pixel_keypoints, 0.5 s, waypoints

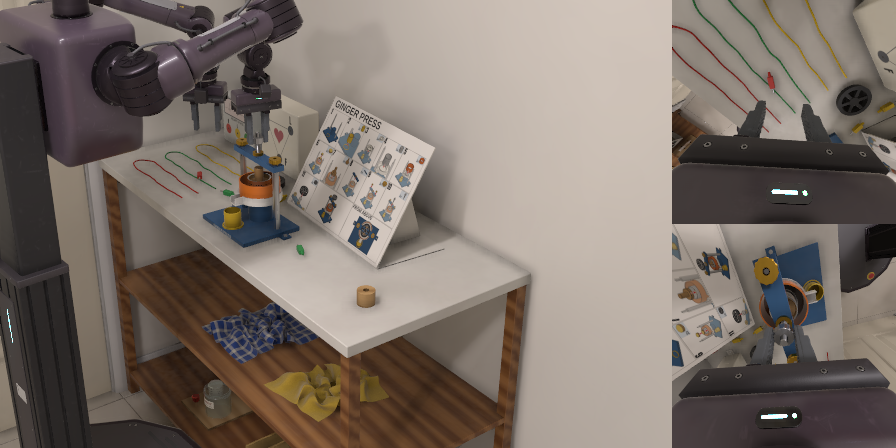R -188 -206 2284, 0 90 44, -91 18 -37, 26. L -345 -263 2562, 0 90 44, 99 7 -15, 48. Base. Camera 1040, 0 -90 -44

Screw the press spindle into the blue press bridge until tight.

R418301501424373494418370507 L369288500384354500359351500 B500500500
